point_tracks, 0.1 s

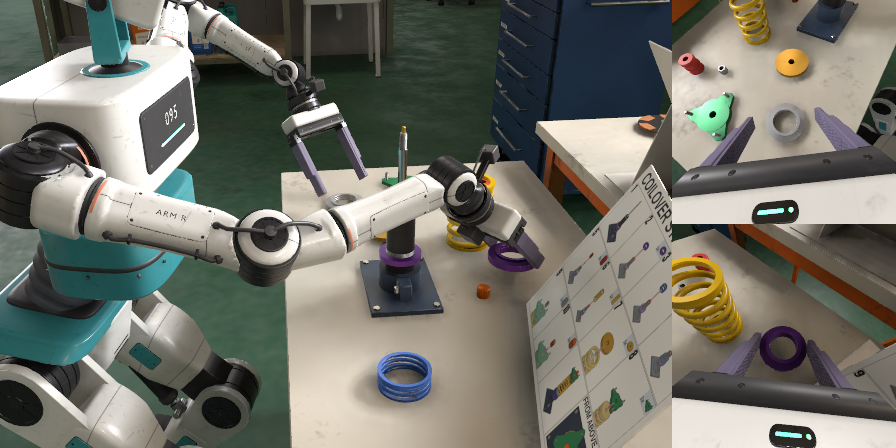R 311 45 1225, 55 42 72, 64 34 -69, 85. L 12 -92 1510, 44 90 -3, -72 33 -61, 112. Base. Camera 670, -2 -89 -46
0: (486.0, 219.7, 1.138)
1: (489.1, 238.0, 1.261)
2: (538.1, 260.0, 1.189)
10: (316.1, 130.6, 1.513)
11: (318.0, 189.7, 1.470)
12: (361.9, 171.6, 1.550)
base: (0.000, 0.000, 0.000)

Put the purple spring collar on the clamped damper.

0: (482.3, 190.6, 1.109)
1: (484.6, 212.5, 1.230)
2: (531.4, 231.0, 1.169)
10: (316.0, 130.6, 1.513)
11: (317.9, 189.7, 1.470)
12: (361.9, 171.5, 1.550)
